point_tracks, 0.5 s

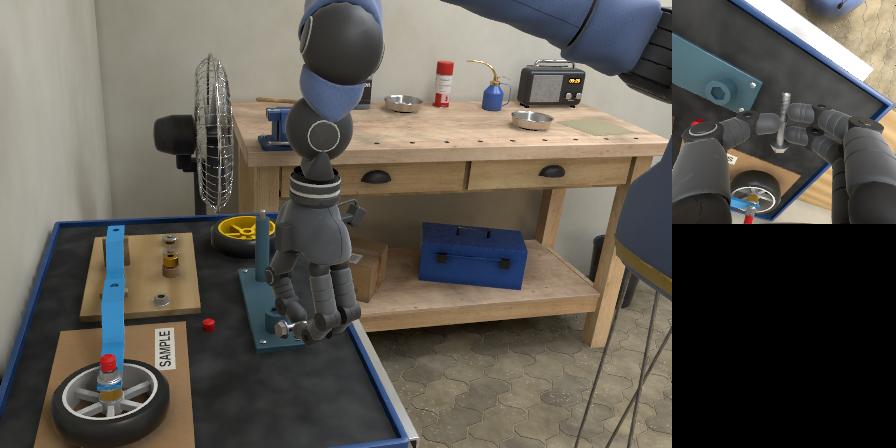R -40 134 858, -8 92 38, 64 34 -69, 4, tips 0 -15 158, 15 12 160, -15 11 160. Camera 531, 5 -92 -40
0: (309.9, 242.2, 0.813)
1: (298.0, 323.4, 0.867)
2: (309.4, 331.8, 0.850)
3: (0.000, -0.015, 0.158)
4: (0.015, 0.012, 0.160)
5: (-0.015, 0.011, 0.160)

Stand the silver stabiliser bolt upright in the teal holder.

0: (284.0, 211.2, 0.804)
1: (297.0, 292.8, 0.863)
2: (298.8, 300.5, 0.845)
3: (0.000, -0.010, 0.155)
4: (0.015, 0.009, 0.158)
5: (-0.015, 0.005, 0.158)
